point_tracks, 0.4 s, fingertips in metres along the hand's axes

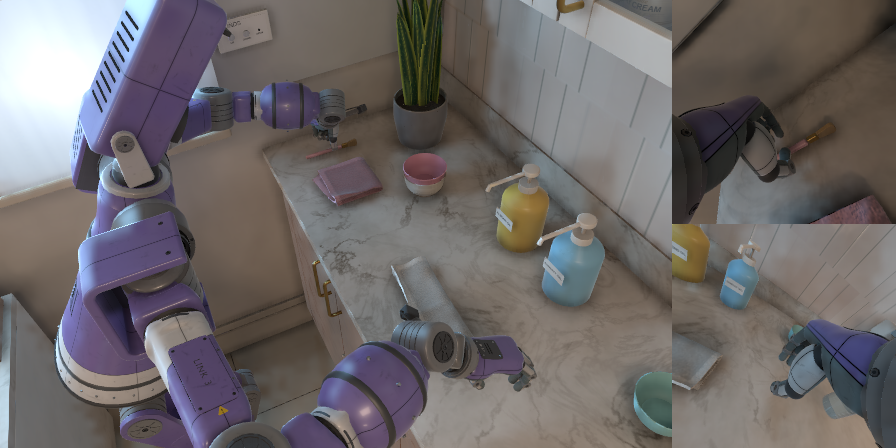R 260 251 912, 23 67 71, 94 -34 1, 36, tips 15 21 124, 21 72 125, 4 72 125, -13 73 121. L -17 -227 1600, 9 71 70, 37 63 -68, 10, tips 17 -30 106, 18 -65 108, 7 -44 74, -10 -40 66. Camera 983, -9 -71 -70
0: (491.3, 338.1, 0.827)
1: (477.8, 382.0, 0.912)
2: (510.0, 370.3, 0.912)
3 thumb: (0.015, 0.021, 0.124)
4 index: (0.021, 0.072, 0.125)
5 middle: (0.004, 0.072, 0.125)
6 ring: (-0.013, 0.073, 0.121)
10: (324.6, 108.4, 1.516)
11: (330.9, 146.7, 1.590)
12: (327.1, 141.2, 1.610)
13 thumb: (0.017, -0.030, 0.106)
14 index: (0.018, -0.065, 0.108)
15 middle: (0.007, -0.044, 0.074)
16 ring: (-0.010, -0.040, 0.066)

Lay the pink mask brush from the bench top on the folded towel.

0: (491.2, 337.9, 0.827)
1: (477.6, 381.9, 0.912)
2: (509.9, 370.1, 0.912)
3 thumb: (0.015, 0.020, 0.124)
4 index: (0.021, 0.073, 0.126)
10: (325.6, 115.7, 1.534)
11: (331.8, 153.2, 1.608)
12: (328.1, 147.6, 1.628)
13 thumb: (0.017, -0.029, 0.106)
14 index: (0.017, -0.065, 0.108)
15 middle: (0.007, -0.044, 0.073)
16 ring: (-0.010, -0.040, 0.065)
